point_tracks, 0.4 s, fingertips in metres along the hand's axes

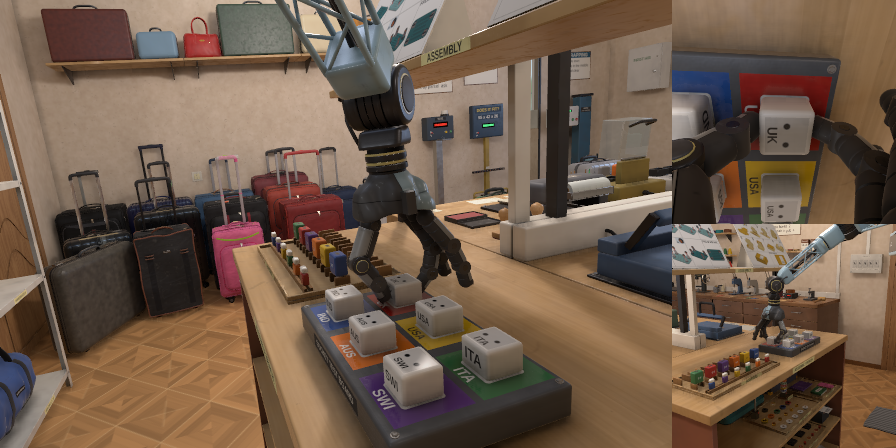R 100 93 645, 14 96 22, 94 -20 28, 38, tips 0 -31 175, 30 95 177, 0 31 177, -30 94 176. Camera 304, -9 -97 -21
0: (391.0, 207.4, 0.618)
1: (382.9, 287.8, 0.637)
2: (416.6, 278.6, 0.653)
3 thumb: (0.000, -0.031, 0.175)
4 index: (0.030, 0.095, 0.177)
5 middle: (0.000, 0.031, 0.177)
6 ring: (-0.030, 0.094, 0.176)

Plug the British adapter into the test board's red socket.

0: (391.0, 203.2, 0.617)
1: (385.9, 283.1, 0.637)
2: (413.6, 275.7, 0.650)
3 thumb: (0.000, -0.032, 0.175)
5 middle: (0.000, 0.031, 0.178)
